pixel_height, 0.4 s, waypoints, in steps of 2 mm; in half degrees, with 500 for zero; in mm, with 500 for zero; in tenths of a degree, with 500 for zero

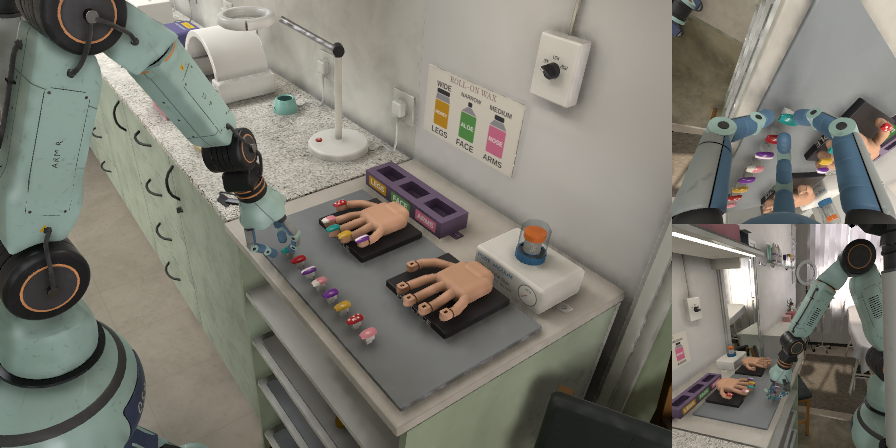R -114 689 907, 28 94 17, 80 -33 51, 26, tips 0 -22 147, 18 11 147, -18 11 147. Base. Camera 1619, 0 58 82, 100 1 0

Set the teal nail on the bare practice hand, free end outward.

R283248458500500500501t500499500i501501500m500500500
